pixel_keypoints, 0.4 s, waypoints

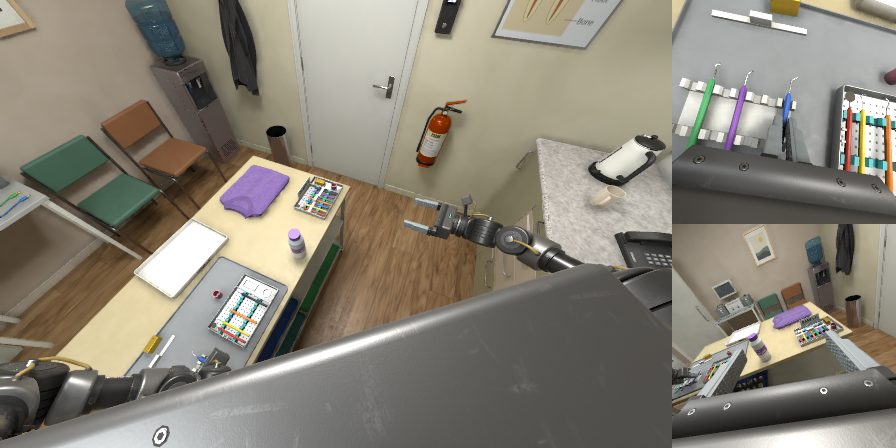R 252 -38 730, -87 -31 40, 50 -63 60, 110. L -411 449 718, -52 26 81, 42 -75 51, 7. Base. Camera 881, 0 -56 -83

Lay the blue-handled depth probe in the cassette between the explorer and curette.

L382692507381676503377685510 B500500500
